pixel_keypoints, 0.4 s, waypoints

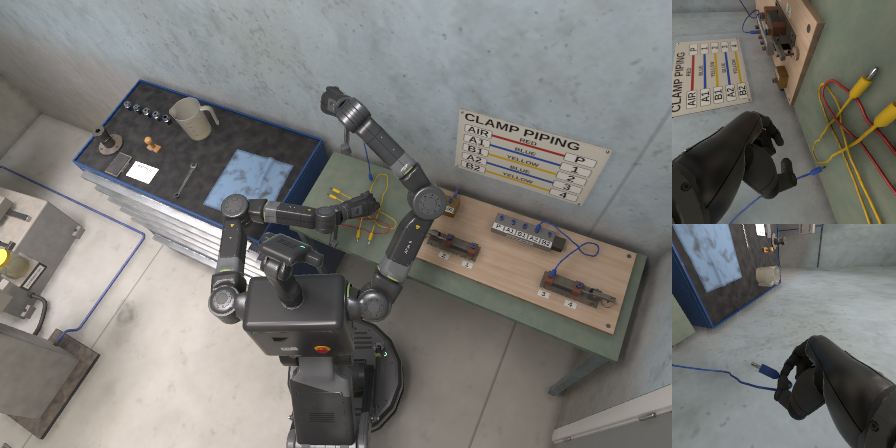R 21 -364 1468, 38 -36 85, -92 -25 30, 0, tips 18 39 107, 19 52 109, 7 45 62, -10 44 56, -22 42 51. L 104 -85 1735, 18 -46 87, -98 -3 19, 11, tips 17 -29 106, 18 -65 107, 6 -44 74, -10 -40 66, -22 -40 59. Base. Camera 1594, -16 -46 -87

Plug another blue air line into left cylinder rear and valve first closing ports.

R490328500510320499502318501t501511493i502489492m500499499r500499499l500500500 L519464553526440544531442544t500500500i500500500m500500500r500500500l500500500 B500500500
